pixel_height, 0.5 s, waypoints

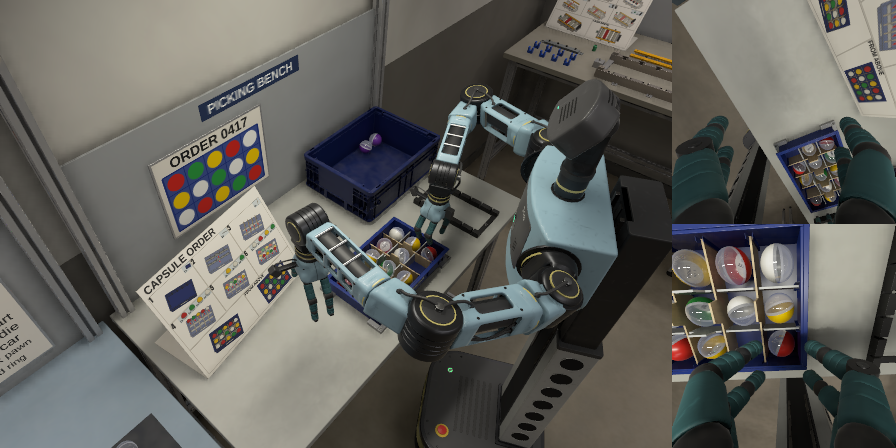R 277 1044 966, -1 100 -1, 69 1 72, 43, tips 19 -30 131, 19 29 131, -19 29 131, -19 -29 131. L -56 911 661, 0 100 0, -40 0 92, 112, tips 19 66 131, 19 -66 131, -19 -66 131, -19 66 131. Base. Camera 1160, 0 72 69, 100 0 0

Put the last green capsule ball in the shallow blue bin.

R403177193483571508501t500499500i500501500m500500500r500499500 L311289250t500500500i500500500m500500500r500500500 B500500500
